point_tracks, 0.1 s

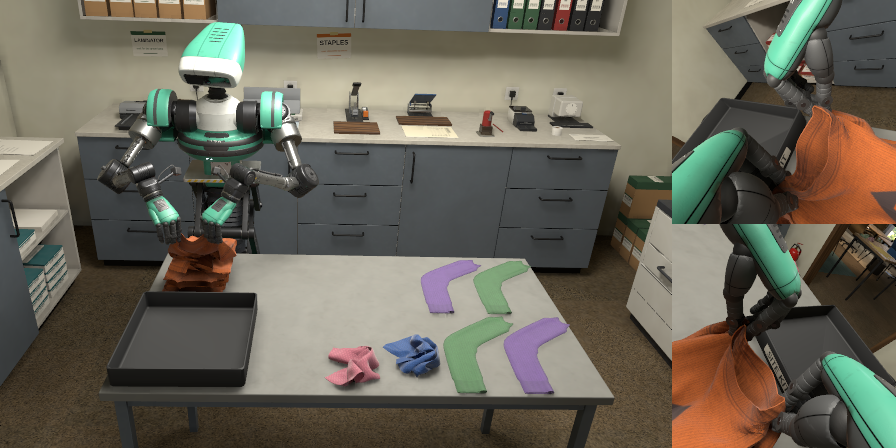R -498 43 1775, 4 83 55, 66 40 -64, 0, tips 13 43 125, 21 53 126, 2 49 126, -12 46 122, -28 49 109. L -385 41 1781, -12 83 55, 63 -36 69, 0, tips 14 -40 125, 21 -53 126, 2 -49 125, -13 -47 121, -28 -49 109. Base. Camera 1012, 3 -90 -44
0: (166.4, 204.0, 1.708)
1: (172.8, 235.6, 1.781)
2: (175.9, 238.2, 1.768)
3: (0.013, 0.043, 0.125)
4: (0.021, 0.053, 0.126)
5: (0.002, 0.049, 0.126)
6: (-0.012, 0.046, 0.122)
7: (-0.028, 0.049, 0.109)
10: (211.5, 203.6, 1.715)
11: (213.7, 235.1, 1.788)
12: (208.7, 237.5, 1.774)
13: (0.014, -0.040, 0.125)
14: (0.021, -0.053, 0.126)
15: (0.002, -0.049, 0.125)
16: (-0.013, -0.047, 0.121)
17: (-0.028, -0.049, 0.109)
base: (0.000, 0.000, 0.000)

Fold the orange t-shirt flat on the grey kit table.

0: (167.2, 209.4, 1.699)
1: (173.3, 239.5, 1.777)
2: (176.1, 242.6, 1.764)
3: (0.019, 0.077, 0.109)
4: (0.019, 0.031, 0.117)
5: (0.005, 0.039, 0.120)
6: (-0.012, 0.047, 0.122)
10: (211.0, 208.8, 1.706)
11: (214.1, 239.0, 1.784)
12: (209.5, 241.9, 1.770)
13: (0.019, -0.075, 0.108)
14: (0.019, -0.031, 0.117)
15: (0.005, -0.040, 0.121)
16: (-0.013, -0.048, 0.122)
